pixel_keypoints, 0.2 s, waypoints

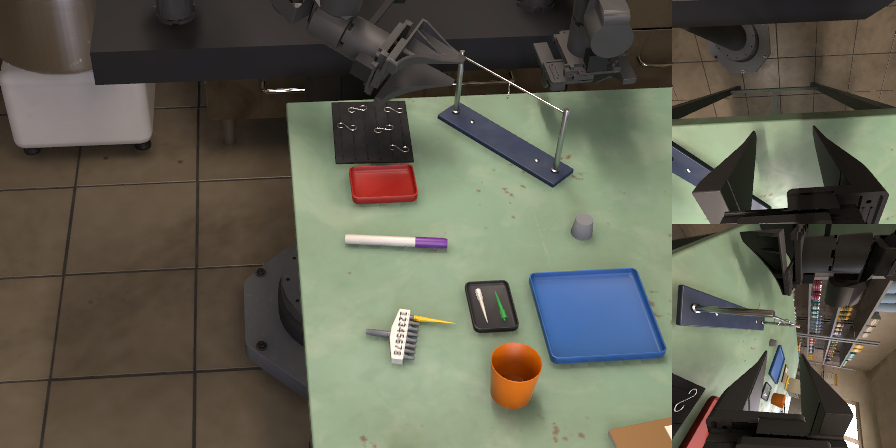R 159 -215 1545, 85 52 -8, 25 -54 -81, 44. L 353 -221 1694, 1 69 72, 99 -10 8, 75. Camera 1043, 1 -72 -69

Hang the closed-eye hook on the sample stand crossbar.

done
